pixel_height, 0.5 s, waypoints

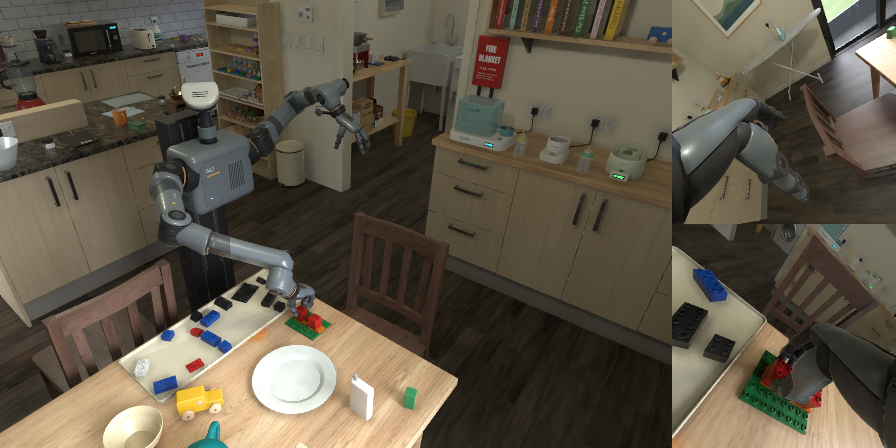R -119 1056 1169, 0 100 1, 63 0 78, 25, tips 17 25 124, 25 67 125, 6 67 124, -14 43 56. L 58 674 1669, 1 100 -1, -91 1 42, 96, tips 17 13 122, 29 -106 123, 6 -107 125, -18 -107 121. Base. Camera 1106, 0 52 85, 100 0 0

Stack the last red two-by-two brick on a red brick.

R300312034500500501485t504538484i498480493m500481492r500500500 L350148432500500500500 B500500500
